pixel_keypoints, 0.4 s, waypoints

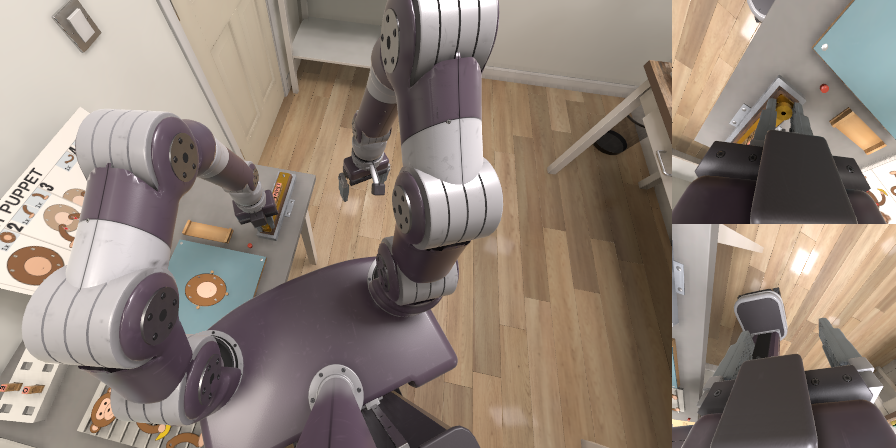R 69 -94 744, 0 42 91, 92 -37 17, 94. L -195 0 778, 1 43 90, -95 28 -12, 23. Base. Camera 762, 0 -42 -91

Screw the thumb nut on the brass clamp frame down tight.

R529403500505457500544434500 L417466501425500504432497499 B500500500
